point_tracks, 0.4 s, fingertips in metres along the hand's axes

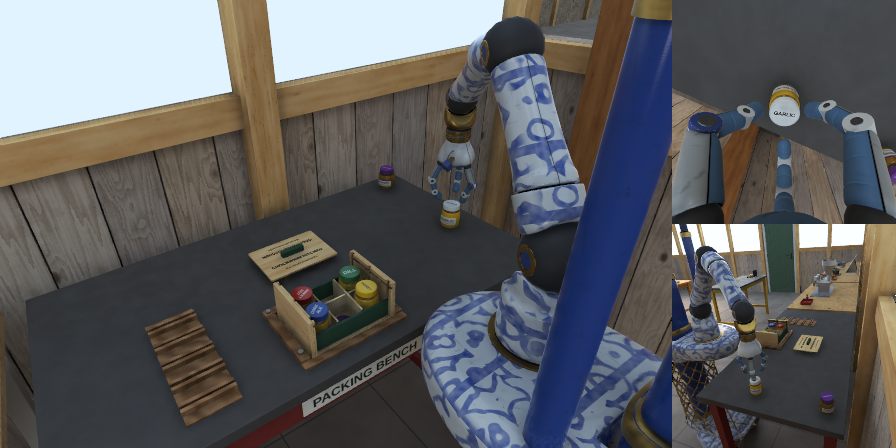R 307 -81 1186, 5 86 51, -55 -41 73, 53, tips 0 -35 146, 30 17 146, -30 18 146. Base. Camera 660, -5 -85 -52
0: (455.8, 149.2, 1.124)
1: (462.3, 197.2, 1.159)
2: (441.7, 187.2, 1.213)
3 thumb: (0.000, -0.035, 0.146)
4 index: (0.030, 0.017, 0.146)
5 middle: (-0.030, 0.018, 0.146)
base: (0.000, 0.000, 0.000)

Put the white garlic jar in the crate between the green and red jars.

0: (454.9, 159.1, 1.142)
1: (461.3, 206.2, 1.177)
2: (441.0, 195.9, 1.230)
4 index: (0.030, 0.018, 0.146)
